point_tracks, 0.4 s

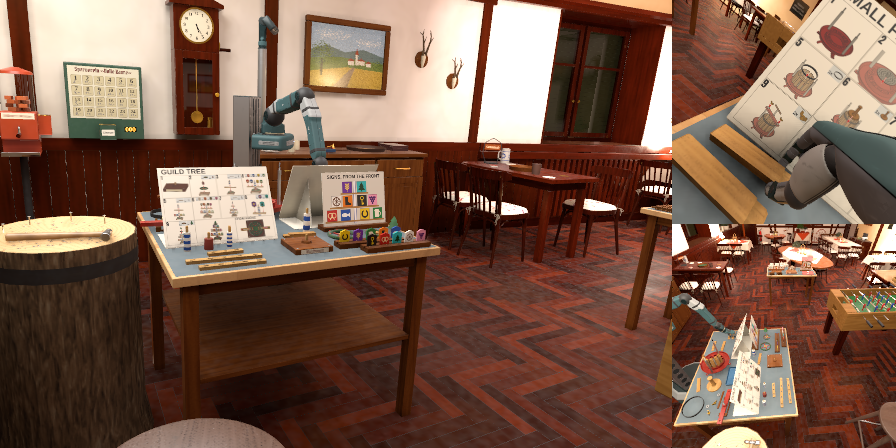R -8 -74 2381, 2 96 29, 47 24 -85, 12, tips 15 27 125, 15 65 126, 7 43 71. Base. Camera 1311, 5 -97 -25
0: (332.8, 183.8, 2.346)
1: (331.8, 207.1, 2.394)
2: (334.9, 208.5, 2.367)
3: (0.015, 0.027, 0.125)
4: (0.015, 0.065, 0.126)
5: (0.007, 0.043, 0.071)
base: (0.000, 0.000, 0.000)

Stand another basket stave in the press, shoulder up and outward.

0: (336.8, 174.0, 2.343)
1: (336.9, 197.8, 2.387)
2: (338.8, 198.6, 2.370)
3: (0.015, 0.030, 0.124)
4: (0.015, 0.061, 0.126)
5: (0.007, 0.043, 0.072)
